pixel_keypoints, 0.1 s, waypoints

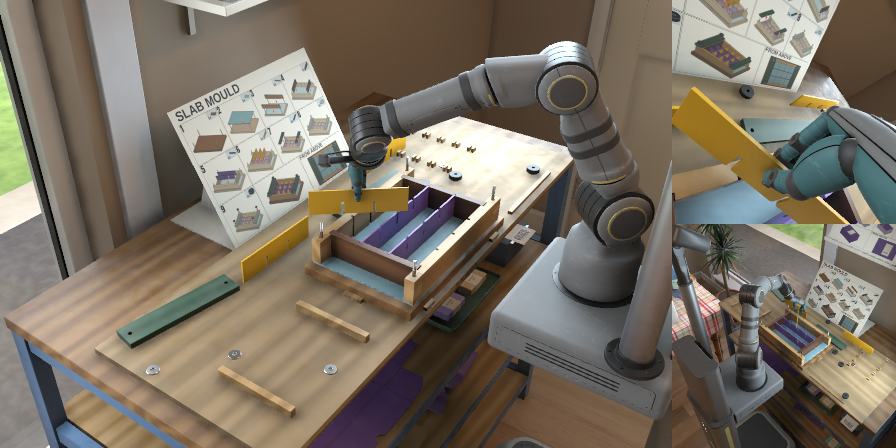R 41 -58 1410, 0 83 56, -1 -56 83, 0, tips 13 32 105, 17 44 106, 3 46 105. Base. Camera 879, -1 -83 -56

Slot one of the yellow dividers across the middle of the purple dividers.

R563370496559456498561451494t502509497i500493498m500498499 B500501500
